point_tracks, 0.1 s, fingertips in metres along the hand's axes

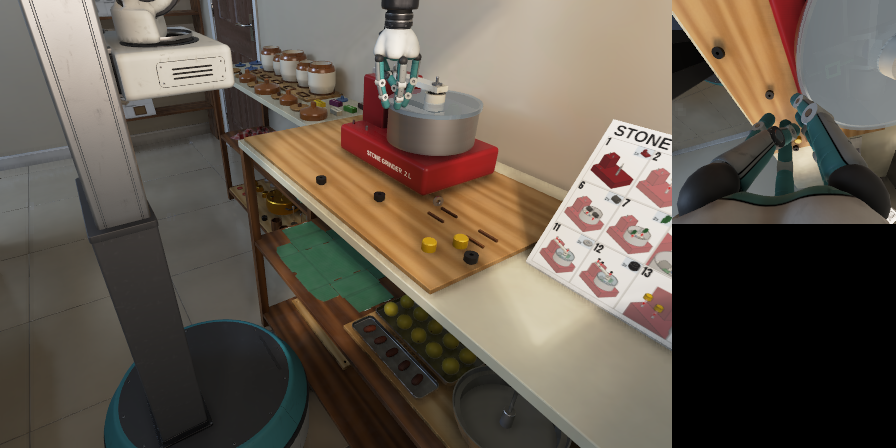R 134 -295 991, 0 85 52, 74 35 -57, 29, tips 0 20 134, 22 -3 154, 14 20 155, -12 20 154, -23 -2 154. Base. Camera 1347, 0 -85 -53
0: (396.4, 40.9, 0.928)
1: (384.0, 94.4, 1.005)
2: (401.1, 98.3, 0.977)
3 thumb: (0.000, 0.020, 0.134)
4 index: (0.022, -0.003, 0.154)
5 middle: (0.014, 0.020, 0.155)
6 ring: (-0.012, 0.020, 0.154)
7 little: (-0.023, -0.002, 0.154)
base: (0.000, 0.000, 0.000)

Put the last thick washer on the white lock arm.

0: (396.4, 40.9, 0.928)
1: (383.5, 94.3, 1.005)
2: (401.6, 98.4, 0.976)
3 thumb: (0.000, 0.025, 0.130)
4 index: (0.025, -0.004, 0.155)
5 middle: (0.014, 0.021, 0.155)
6 ring: (-0.012, 0.021, 0.155)
7 little: (-0.025, -0.002, 0.155)
